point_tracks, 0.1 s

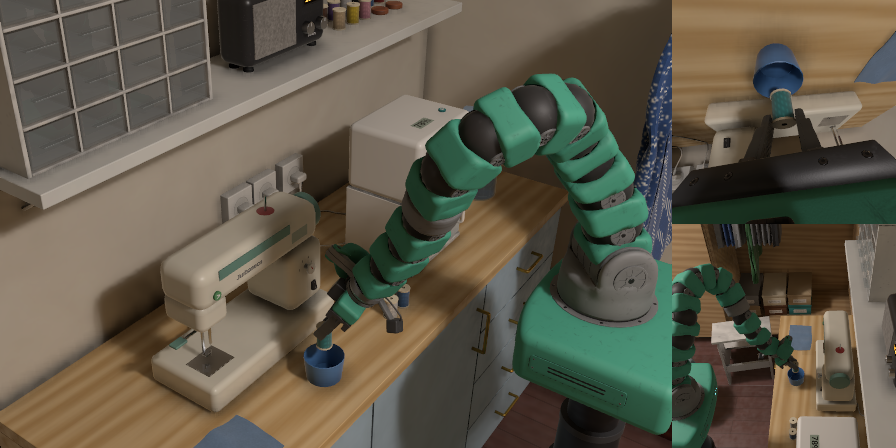R -20 194 1500, -53 58 61, -39 47 -79, 31. Camera 1052, 1 -86 -51
0: (359.7, 292.3, 1.427)
1: (329.9, 318.4, 1.520)
2: (319.0, 333.8, 1.480)

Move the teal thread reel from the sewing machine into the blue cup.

0: (359.4, 295.0, 1.430)
1: (328.7, 322.4, 1.520)
2: (320.0, 334.8, 1.487)
